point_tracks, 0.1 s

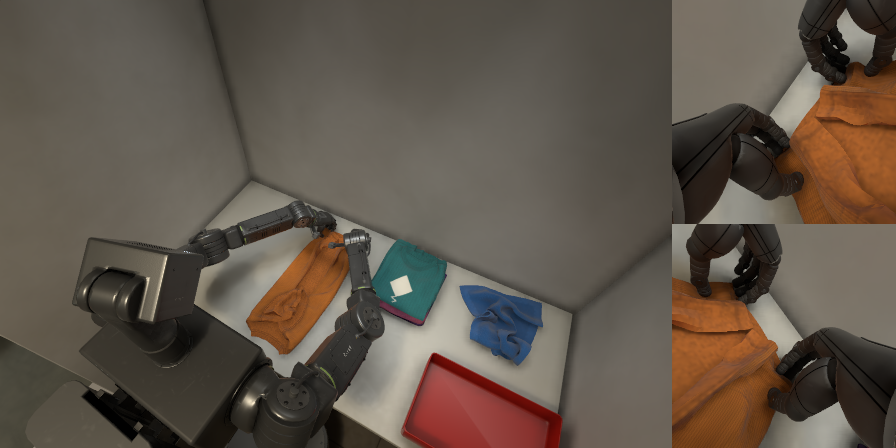R 67 84 1282, 1 60 80, 17 -79 59, 19, tips 14 27 102, 17 57 104, 4 60 104, -11 59 102, -23 60 92. L -34 32 1323, 3 61 79, -76 53 -38, 30, tips 12 -20 104, 18 -62 105, 3 -62 105, -11 -60 102, -24 -62 92. Base. Camera 1069, -1 -62 -78
0: (354.6, 226.5, 1.186)
1: (352.9, 250.8, 1.270)
2: (354.3, 241.9, 1.293)
3: (0.014, 0.027, 0.102)
4: (0.017, 0.057, 0.104)
5: (0.004, 0.060, 0.104)
6: (-0.011, 0.059, 0.102)
7: (-0.023, 0.060, 0.092)
10: (324.0, 210.9, 1.228)
11: (320.6, 235.1, 1.314)
12: (330.9, 227.9, 1.333)
13: (0.012, -0.020, 0.104)
14: (0.018, -0.062, 0.105)
15: (0.003, -0.062, 0.105)
16: (-0.011, -0.060, 0.102)
17: (-0.024, -0.062, 0.092)
base: (0.000, 0.000, 0.000)

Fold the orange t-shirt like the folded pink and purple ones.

0: (354.6, 227.7, 1.187)
1: (353.2, 249.8, 1.276)
2: (354.0, 245.2, 1.288)
3: (0.014, 0.040, 0.098)
4: (0.017, 0.049, 0.102)
5: (0.004, 0.054, 0.103)
6: (-0.011, 0.055, 0.102)
7: (-0.023, 0.056, 0.092)
10: (323.0, 211.7, 1.230)
11: (322.6, 233.9, 1.321)
12: (327.3, 230.6, 1.330)
13: (0.014, -0.041, 0.098)
14: (0.017, -0.051, 0.103)
15: (0.003, -0.056, 0.104)
16: (-0.011, -0.058, 0.102)
17: (-0.023, -0.059, 0.092)
